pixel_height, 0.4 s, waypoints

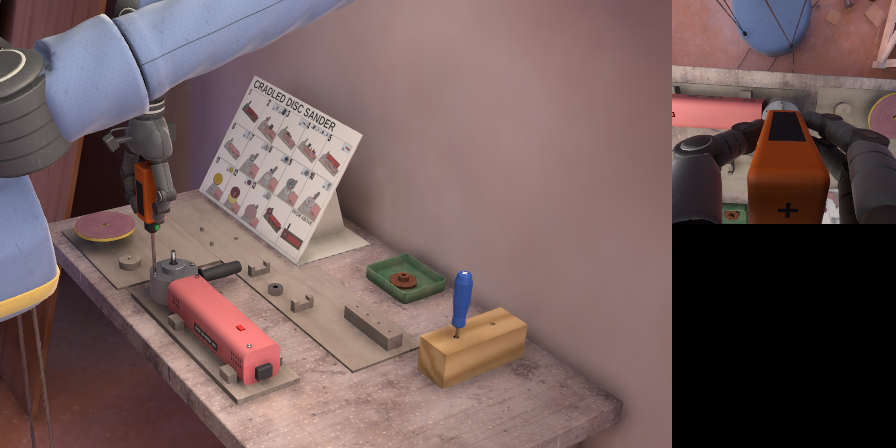R -296 818 1675, 0 100 0, -58 0 82, 35, tips 0 -30 176, 15 28 177, -15 28 178. Base. Camera 1026, 2 45 89, 100 -5 0

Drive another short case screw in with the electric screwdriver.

R150208203500500500485t500529489i500476492m500475491 B500500500
